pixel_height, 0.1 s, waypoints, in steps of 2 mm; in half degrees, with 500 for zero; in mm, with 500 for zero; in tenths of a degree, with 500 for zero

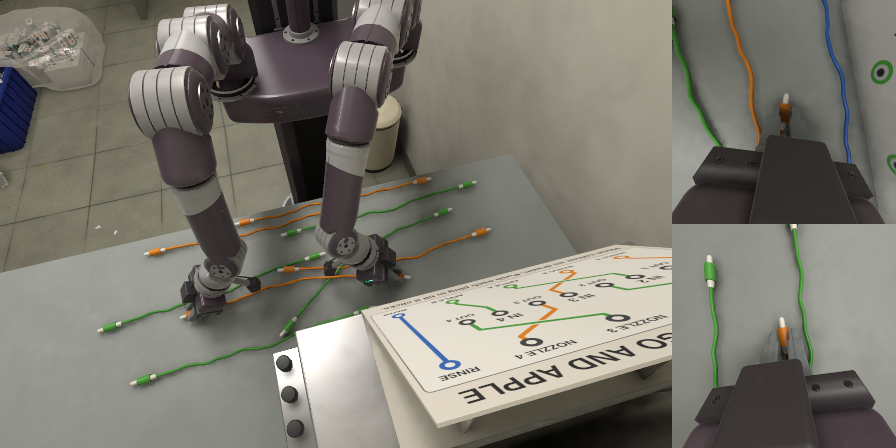R -338 756 213, -54 82 -21, -37 0 93, 15. L 107 756 291, 57 82 -3, -7 1 -100, 15. Base. Camera 1625, -3 87 49, 100 4 0

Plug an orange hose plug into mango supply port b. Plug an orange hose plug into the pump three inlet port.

R193309439500501500485 L395273439500500501486 B501500500
